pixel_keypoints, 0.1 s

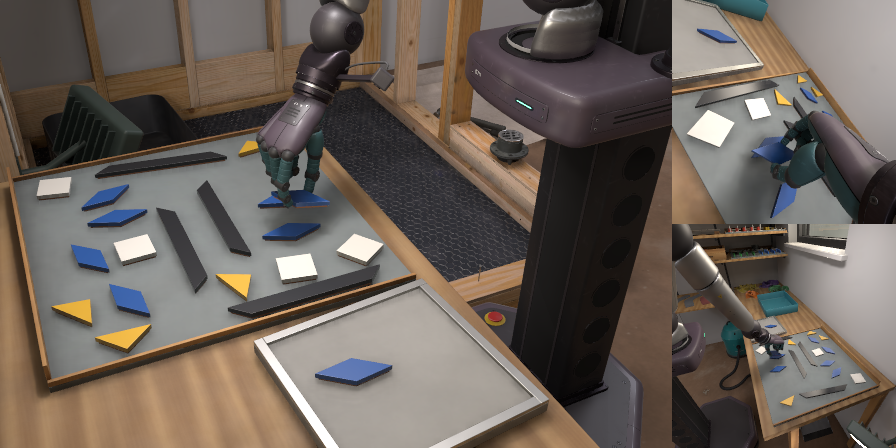R -55 -46 1097, 1 83 56, -62 45 -64, 18, tips 15 24 125, 15 70 125, 7 44 67, -10 41 60, -22 40 54. Base. Camera 650, 0 -83 -57

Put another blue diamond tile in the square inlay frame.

R472375441480485440468496449t500504499i500495499m500500500r500500500l501500501 B500500500
